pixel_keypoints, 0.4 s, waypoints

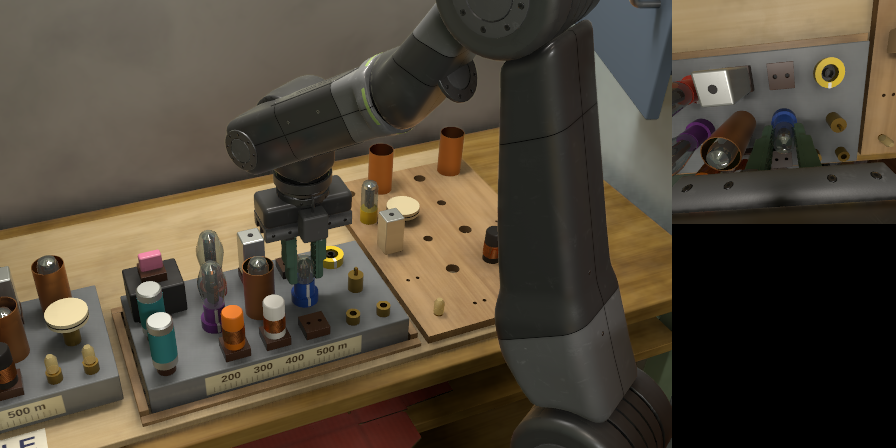R -41 59 1062, -1 81 59, 93 -21 31, 24. Base. Camera 1575, 1 -81 -59

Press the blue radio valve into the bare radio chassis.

R467460504461577507475572500 B500500500
